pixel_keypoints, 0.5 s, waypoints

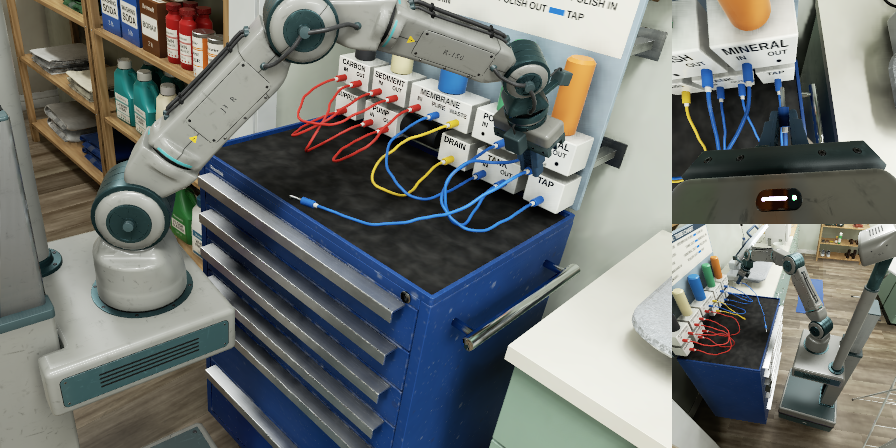R 354 -104 1104, 30 60 74, 65 44 -62, 14. Base. Camera 588, 8 -85 -51

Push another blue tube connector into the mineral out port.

R695345512693412508702418517 B500500500
